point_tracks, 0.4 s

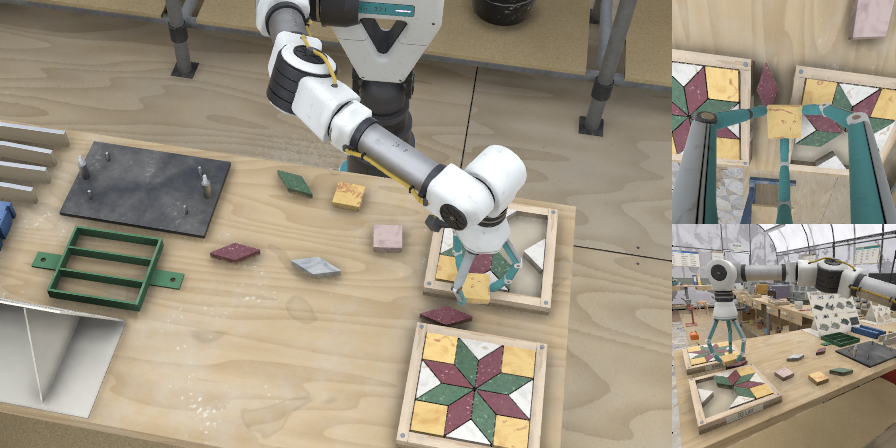R 237 107 1655, 1 61 79, 57 -66 50, 57, tips 0 -35 199, 31 18 200, -29 18 199. Base. Camera 1446, -1 -61 -79
0: (479.7, 243.8, 1.559)
1: (460.6, 300.2, 1.635)
2: (482.8, 269.5, 1.674)
3: (0.000, -0.035, 0.199)
4: (0.031, 0.018, 0.200)
5: (-0.029, 0.018, 0.199)
base: (0.000, 0.000, 0.000)

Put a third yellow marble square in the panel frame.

0: (498.0, 240.1, 1.575)
1: (481.8, 294.2, 1.653)
2: (496.4, 268.5, 1.686)
3: (0.000, -0.027, 0.198)
4: (0.020, 0.009, 0.197)
5: (-0.022, 0.013, 0.197)
